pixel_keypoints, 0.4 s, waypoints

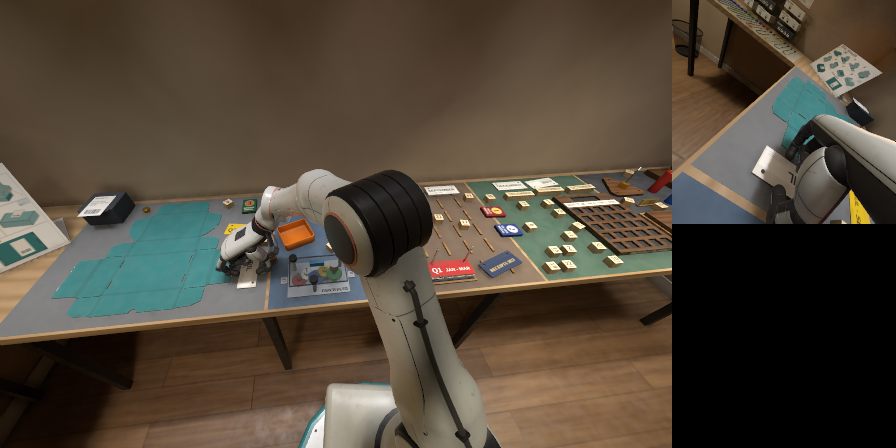R -279 160 798, 0 72 69, -99 8 -8, 28, tips 23 32 158, 23 101 158, 9 61 97, -14 57 87, -29 57 78. Base. Camera 1433, 0 -72 -69

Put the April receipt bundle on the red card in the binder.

R402535497417572496407573498t500508498i501493497m500500495r499501495l500501496 B500500500
